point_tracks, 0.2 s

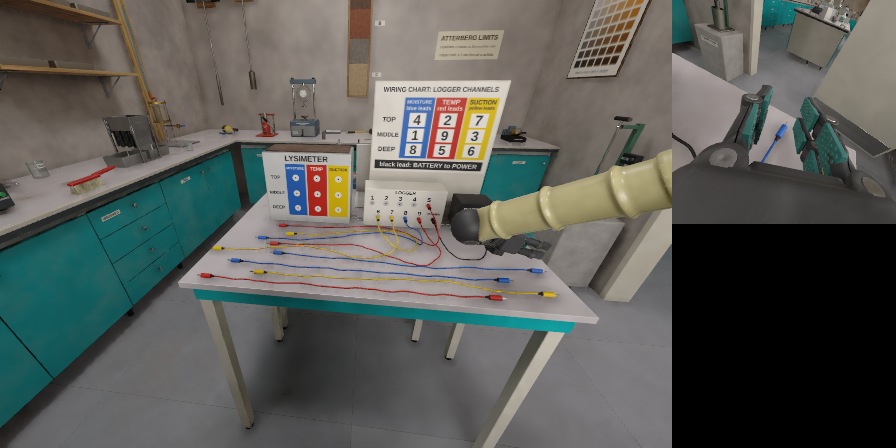R 535 57 695, 92 21 34, 21 47 -86, 39. Base. Camera 1318, 0 -88 -47
0: (500.6, 235.0, 0.654)
1: (522.0, 238.1, 0.720)
2: (540.8, 249.7, 0.669)
base: (0.000, 0.000, 0.000)

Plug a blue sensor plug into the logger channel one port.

0: (504.8, 241.7, 0.667)
1: (529.2, 245.5, 0.725)
2: (547.1, 257.4, 0.673)
